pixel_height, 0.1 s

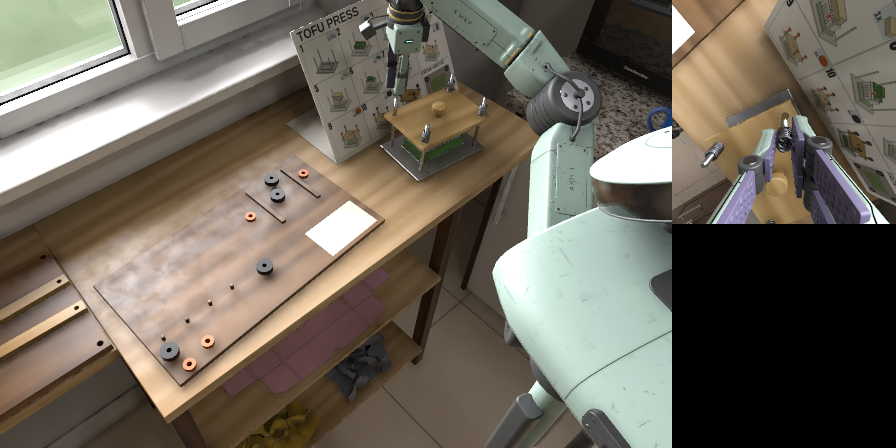R 134 678 966, 0 100 0, -13 0 99, 14. Base. Camera 864, 0 76 65, 100 -1 0

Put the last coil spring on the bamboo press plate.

R396091164500500500495 B500500500
